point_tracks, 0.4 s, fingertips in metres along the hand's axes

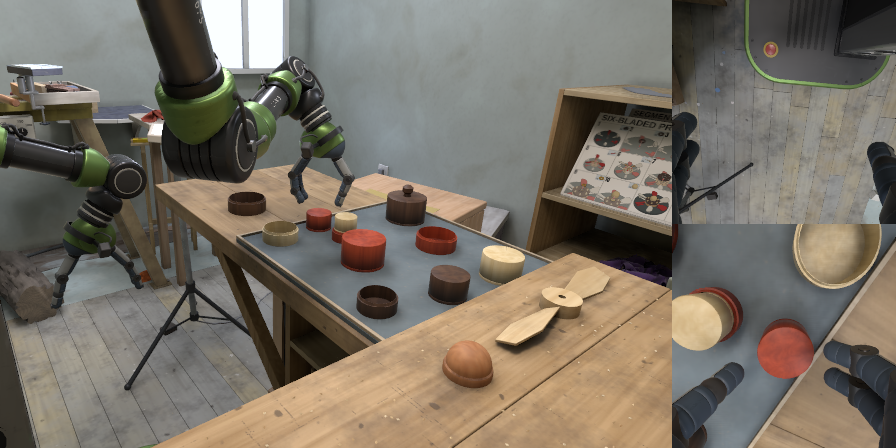R -32 -56 995, -5 93 37, -96 -15 24, 61, tips 0 -40 145, 12 38 146, -12 38 146. L -471 131 955, -4 93 37, -78 20 -59, 126, tips 0 75 145, 12 -74 147, -12 -74 147. Base. Camera 1196, 4 -93 -37
0: (321.6, 138.4, 0.951)
1: (338.2, 198.7, 0.985)
2: (300.8, 193.5, 1.005)
3 thumb: (0.000, -0.040, 0.145)
4 index: (0.012, 0.038, 0.146)
5 middle: (-0.012, 0.038, 0.146)
10: (88.6, 233.3, 0.910)
11: (56.0, 299.9, 0.912)
12: (135.3, 279.2, 0.998)
13 thumb: (0.000, 0.075, 0.145)
14 index: (0.012, -0.074, 0.147)
15 middle: (-0.012, -0.074, 0.147)
base: (0.000, 0.000, 0.000)

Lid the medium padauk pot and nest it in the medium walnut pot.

0: (320.8, 152.7, 0.962)
1: (337.8, 211.8, 0.996)
2: (300.6, 206.5, 1.017)
4 index: (0.012, 0.039, 0.146)
5 middle: (-0.012, 0.039, 0.146)
10: (88.6, 233.3, 0.911)
11: (56.0, 299.8, 0.912)
12: (135.3, 279.2, 0.998)
